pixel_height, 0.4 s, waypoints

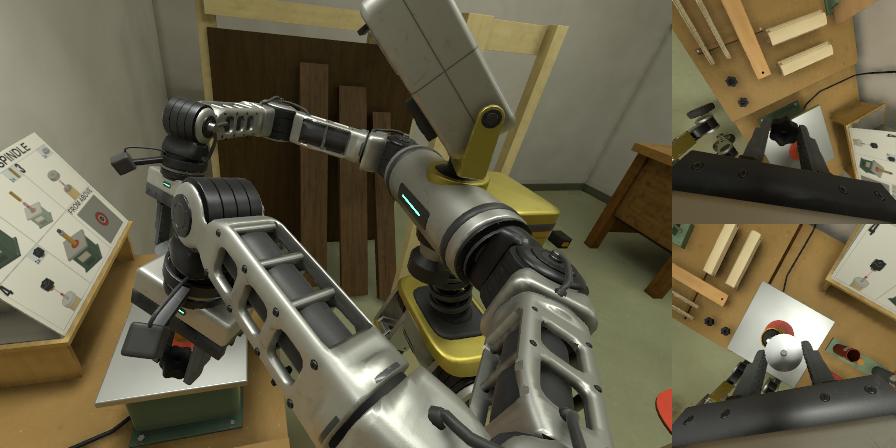R -246 349 456, -18 95 -25, -83 0 56, 48. L -149 351 240, -29 96 -4, -89 -26 37, 36. Base. Camera 695, 5 52 85, 100 -10 0

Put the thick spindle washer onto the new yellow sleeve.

R171255340500533500488 L177359344500500499489 B500500500
